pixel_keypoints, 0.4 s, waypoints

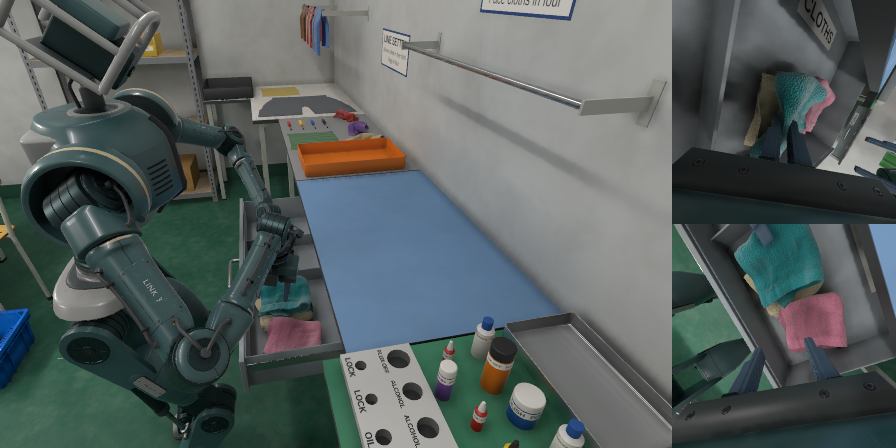R -155 170 937, -13 77 62, 99 14 4, 56. L -158 163 1144, 24 94 -24, 23 -30 -93, 10. Base. Camera 1472, 0 -86 -52

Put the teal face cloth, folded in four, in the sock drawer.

R435548599424604578453599588 L438522503447578507446579499
